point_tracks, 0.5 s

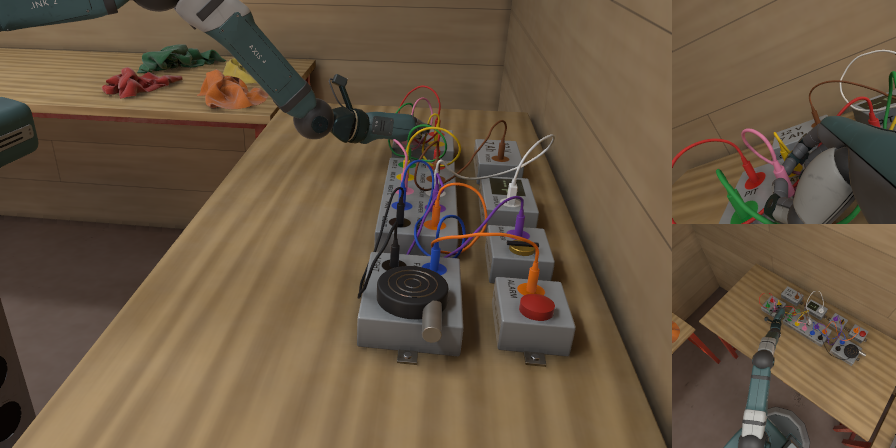R 158 -193 1263, 48 0 88, 87 15 -47, 1, tips 18 35 106, 18 58 108, 6 45 63. Base. Camera 481, 0 -89 -46
0: (388.4, 120.7, 1.158)
1: (406.9, 129.0, 1.268)
2: (416.4, 129.8, 1.258)
3: (0.018, 0.035, 0.106)
4: (0.018, 0.058, 0.108)
5: (0.006, 0.045, 0.063)
base: (0.000, 0.000, 0.000)

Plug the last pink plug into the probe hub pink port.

0: (387.7, 124.6, 1.162)
1: (406.5, 132.5, 1.272)
2: (415.5, 133.2, 1.263)
3: (0.018, 0.044, 0.102)
4: (0.019, 0.049, 0.104)
5: (0.007, 0.045, 0.063)
